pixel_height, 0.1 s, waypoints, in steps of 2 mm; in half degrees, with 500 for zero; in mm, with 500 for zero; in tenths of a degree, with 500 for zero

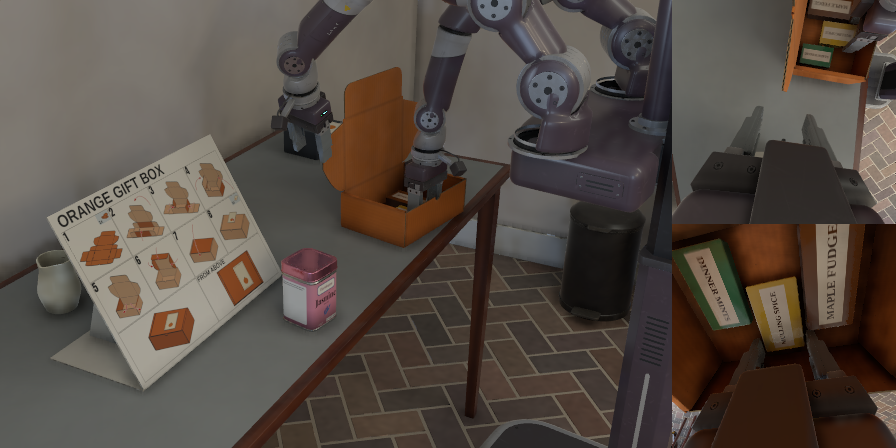R 193 772 1690, -1 100 0, 62 1 79, 61. L -45 589 1600, 12 93 34, 78 12 -62, 57. Base. Camera 1579, 0 43 90, 100 0 0

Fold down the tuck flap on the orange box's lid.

R424192429500499499500 L311148495 B500500500
